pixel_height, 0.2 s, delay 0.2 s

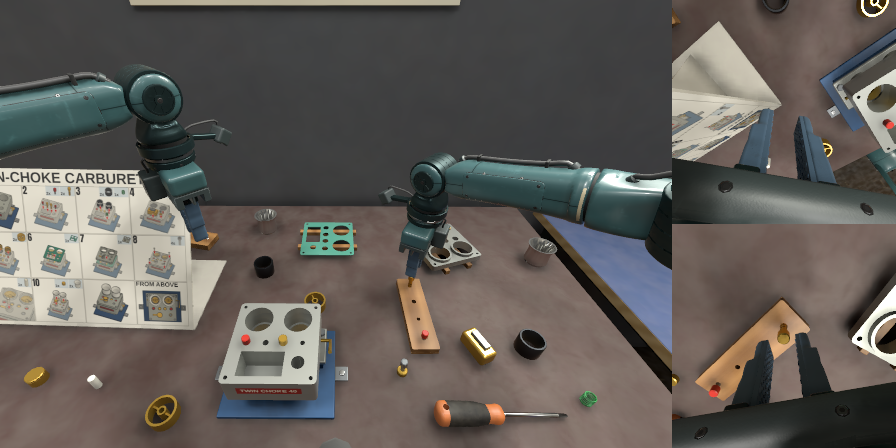R 159 443 444, -1 100 1, 50 0 87, 23. L -230 306 394, 0 100 0, 64 0 -77, 22. Base. Head 0 37. Camera 518, 0 60 80, 100 0 0

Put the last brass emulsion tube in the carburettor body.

R411273054 L195227212 B500500500
